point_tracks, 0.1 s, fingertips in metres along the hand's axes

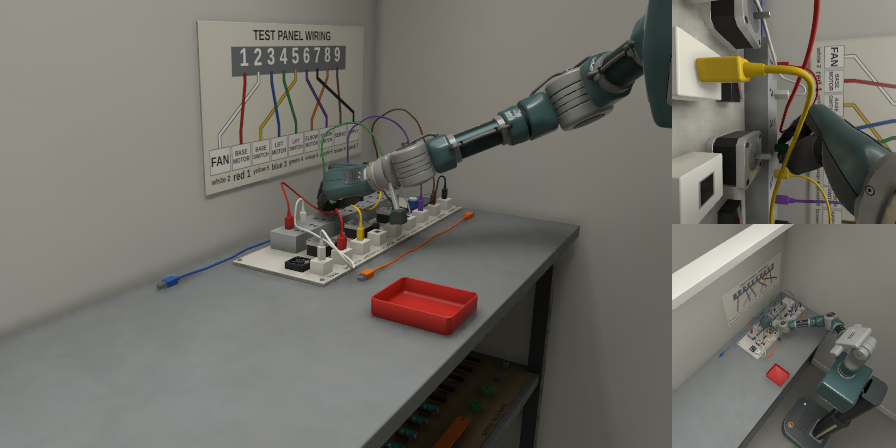R -15 -33 1338, -31 41 86, -95 -15 -27, 0, tips 9 36 123, 16 56 125, 7 45 64, -10 43 57, -22 41 51. Base. Camera 399, 1 -96 -28
0: (346.3, 179.9, 1.235)
1: (332.4, 207.9, 1.341)
2: (323.2, 206.4, 1.335)
3 thumb: (0.009, 0.036, 0.123)
4 index: (0.016, 0.056, 0.125)
5 middle: (0.007, 0.045, 0.064)
6 ring: (-0.010, 0.043, 0.057)
7 little: (-0.022, 0.041, 0.051)
base: (0.000, 0.000, 0.000)

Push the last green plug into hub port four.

0: (346.6, 178.8, 1.238)
1: (334.7, 207.0, 1.345)
2: (322.1, 205.0, 1.338)
3 thumb: (0.015, 0.029, 0.125)
4 index: (0.015, 0.064, 0.125)
5 middle: (0.007, 0.044, 0.070)
6 ring: (-0.010, 0.040, 0.065)
7 little: (-0.021, 0.039, 0.059)
